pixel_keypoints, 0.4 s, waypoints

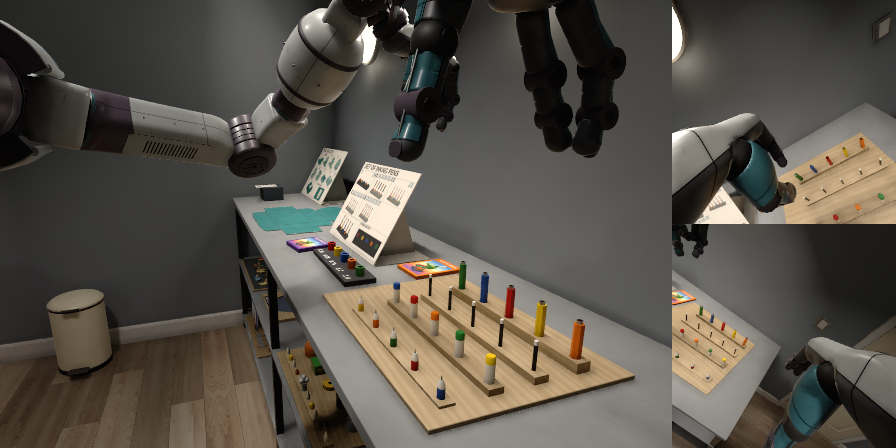R 115 -65 306, 2 97 24, 93 -10 35, 119, tips 21 -14 152, 30 130 154, 6 130 155. L 173 -191 788, 2 97 24, -93 10 -35, 15, tips 21 -33 153, 23 -83 155, 9 -54 93. Base. Camera 415, -2 -97 -23

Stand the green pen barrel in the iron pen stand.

R670111503574367503728359502 L612337609603428602617426610t501499500i500500500m500500500 B500500500
